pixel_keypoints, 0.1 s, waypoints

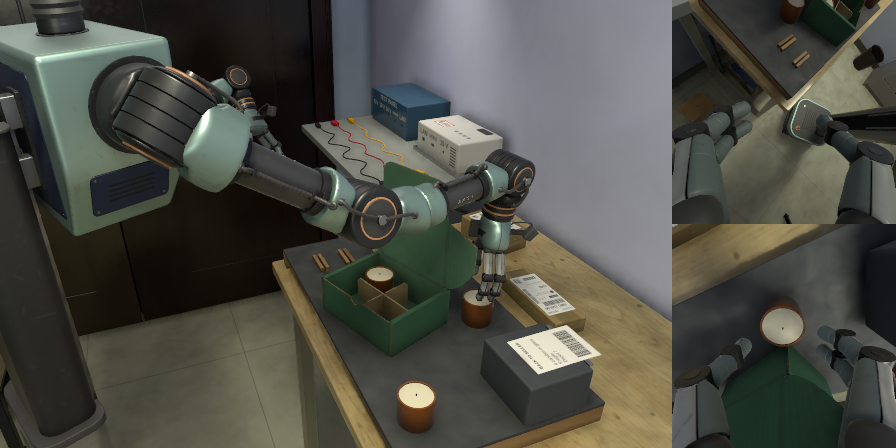R 288 113 1105, -9 88 46, 3 47 -88, 73, tips 0 -45 145, 12 44 146, -12 44 147. L -178 -158 1451, 39 92 -6, -47 14 -87, 72, tips 0 45 145, 12 -44 146, -12 -44 147. Base. Camera 772, -3 -88 -47

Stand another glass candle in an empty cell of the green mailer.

R656505499637564497648601503t500503500i500497500m500497500 L414347500420410498442407503t500500500i500500500m500500500 B500500500
